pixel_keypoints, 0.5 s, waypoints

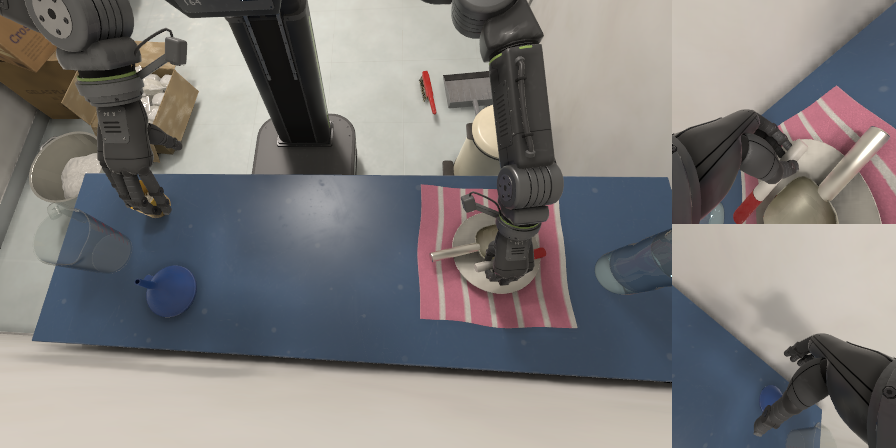R -234 -68 486, 9 32 94, -5 95 -32, 81, tips 13 -10 103, 18 89 104, 3 90 105, -11 90 102, -24 88 86. L 297 78 665, 9 24 97, -5 -97 25, 13, tips 13 -27 104, 18 -53 105, 3 -51 105, -11 -47 102, -23 -48 92. Camera 750, -9 -33 -94

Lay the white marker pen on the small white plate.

R273351501341380501326476501 L673549532649556523651571528t498488496i499507498m500503498r500501499l500500500
